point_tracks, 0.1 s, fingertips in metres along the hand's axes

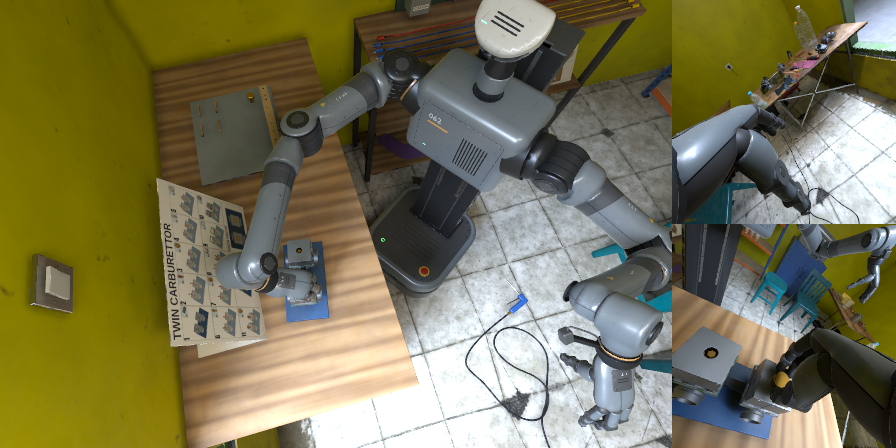R -90 159 935, 3 38 92, 100 6 -6, 24, tips 17 26 124, 25 66 125, 6 66 125, -13 40 67. L 487 332 740, 3 39 92, -16 -91 39, 96, tips 17 13 122, 29 -106 123, 6 -107 125, -18 -107 121. Base. Camera 1064, -3 -39 -92
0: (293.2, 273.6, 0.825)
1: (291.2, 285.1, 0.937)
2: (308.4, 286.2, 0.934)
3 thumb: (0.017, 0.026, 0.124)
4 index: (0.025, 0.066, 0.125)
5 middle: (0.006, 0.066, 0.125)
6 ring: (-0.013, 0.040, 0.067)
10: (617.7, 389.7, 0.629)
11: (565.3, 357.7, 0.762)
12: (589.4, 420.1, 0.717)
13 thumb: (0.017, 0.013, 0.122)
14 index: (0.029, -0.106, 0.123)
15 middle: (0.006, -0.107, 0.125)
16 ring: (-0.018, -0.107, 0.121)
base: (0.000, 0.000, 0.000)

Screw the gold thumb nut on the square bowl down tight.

0: (293.8, 273.7, 0.825)
1: (294.9, 284.8, 0.937)
2: (305.2, 287.3, 0.934)
3 thumb: (0.017, 0.026, 0.123)
4 index: (0.024, 0.060, 0.125)
5 middle: (0.006, 0.060, 0.125)
6 ring: (-0.013, 0.041, 0.066)
10: (617.6, 389.5, 0.629)
11: (565.3, 357.5, 0.762)
12: (589.3, 419.9, 0.717)
